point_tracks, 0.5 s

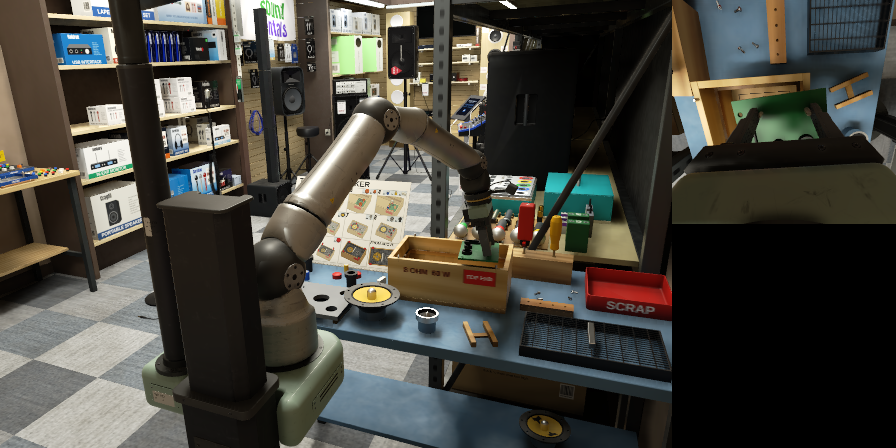R 404 58 1347, 25 94 21, -37 29 -88, 74. Base. Camera 655, -4 -95 -31
0: (478.5, 201.8, 1.322)
1: (489.1, 239.4, 1.388)
2: (485.5, 251.1, 1.305)
base: (0.000, 0.000, 0.000)

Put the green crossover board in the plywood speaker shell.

0: (477.3, 202.1, 1.372)
1: (488.8, 238.9, 1.431)
2: (483.4, 249.0, 1.359)
